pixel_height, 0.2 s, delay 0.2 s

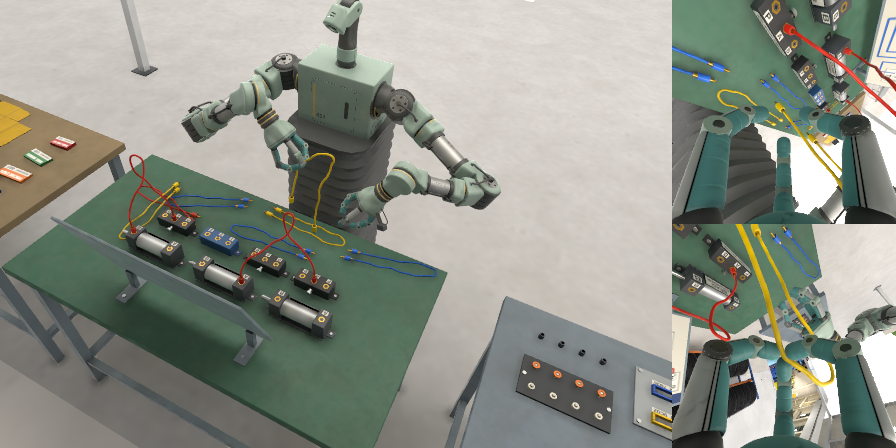R -50 849 1058, 60 71 -37, 78 -61 10, 7, tips 0 -12 132, 10 4 132, -10 6 132. L 88 1003 1006, -61 79 7, -50 -31 -81, 41, tips 0 28 146, 25 -14 147, -25 -15 146. Base. Camera 1234, 4 71 70, 100 -6 0

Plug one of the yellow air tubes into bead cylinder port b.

R301166385500500500493t500503498i495498497m505497496 L345218231500500500499t500500500i500500500m500500500 B500500500
